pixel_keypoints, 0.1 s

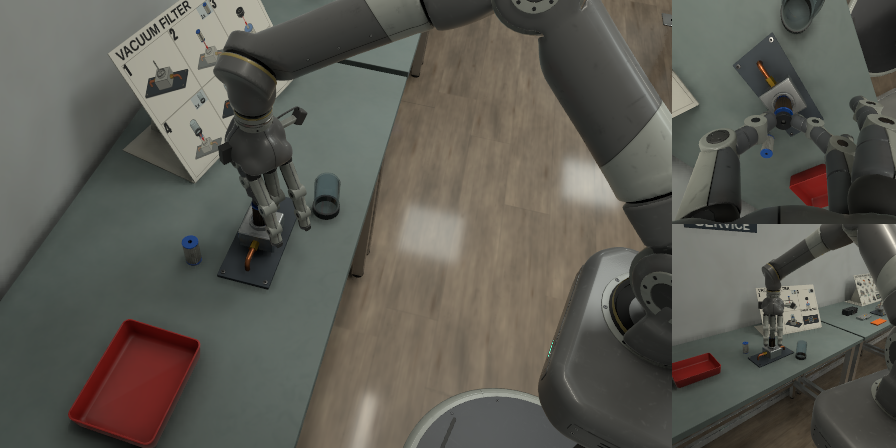R -137 -51 1068, -5 63 78, 62 63 -47, 16, tips 0 -22 175, 30 94 177, 0 18 177, -30 95 176. Camera 936, 5 -62 -78

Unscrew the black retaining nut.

R420382499419447498428463500t500499500i500500500m500501500r500500500
